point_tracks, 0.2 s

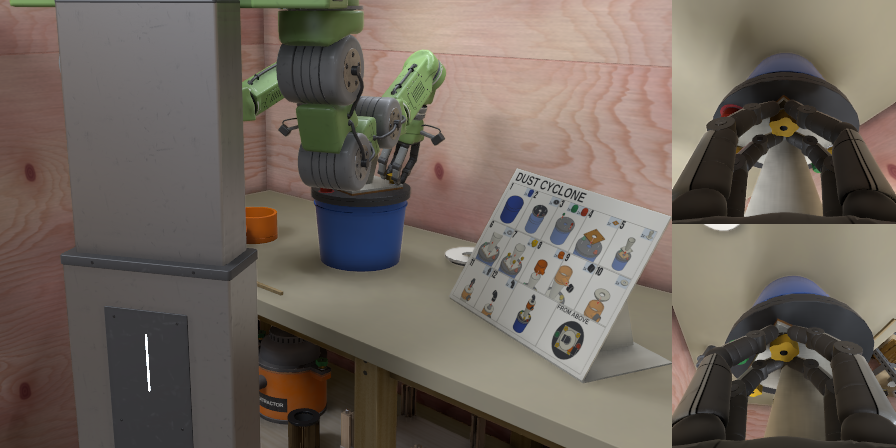R 132 -110 1862, -24 89 38, -49 23 -84, 8, tips 19 -13 145, 18 11 144, -18 10 144, -18 -8 145. L -16 -121 1897, 27 95 17, 29 -25 92, 4, tips 20 7 145, 18 -13 146, -18 -8 146, -18 11 146. Base. Camera 594, 0 -96 -27
0: (406.6, 126.8, 1.816)
1: (394.8, 174.3, 1.874)
2: (389.6, 176.5, 1.850)
3: (0.019, -0.013, 0.145)
4: (0.018, 0.011, 0.144)
5: (-0.018, 0.010, 0.144)
6: (-0.018, -0.008, 0.145)
10: (314.3, 122.1, 1.876)
11: (329.5, 170.5, 1.908)
12: (326.5, 172.5, 1.886)
13: (0.020, 0.007, 0.145)
14: (0.018, -0.013, 0.146)
15: (-0.018, -0.008, 0.146)
16: (-0.018, 0.011, 0.146)
base: (0.000, 0.000, 0.000)

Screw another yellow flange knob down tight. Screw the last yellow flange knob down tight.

0: (405.8, 126.7, 1.811)
1: (395.0, 174.3, 1.869)
2: (390.0, 175.7, 1.854)
3: (0.019, -0.006, 0.142)
4: (0.018, 0.001, 0.140)
5: (-0.018, -0.001, 0.139)
6: (-0.018, 0.000, 0.140)
10: (314.6, 121.7, 1.880)
11: (329.4, 170.5, 1.907)
12: (326.0, 172.1, 1.889)
13: (0.018, 0.002, 0.142)
14: (0.018, -0.001, 0.141)
15: (-0.018, 0.003, 0.140)
16: (-0.018, -0.001, 0.141)
